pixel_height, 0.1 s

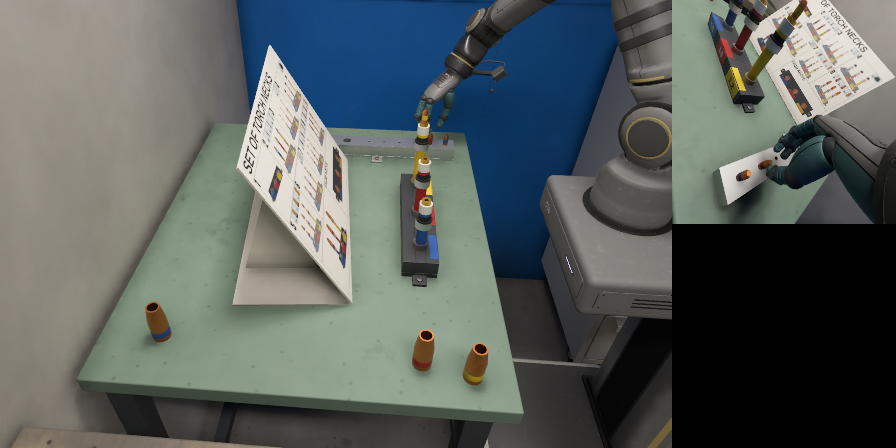R 212 550 992, 0 100 0, -91 0 -42, 18, tips 13 24 104, 20 55 106, 5 55 105. Base. Camera 627, 0 64 77, 100 0 0

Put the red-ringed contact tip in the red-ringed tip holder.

R431130061500500500499t500500500m500500500
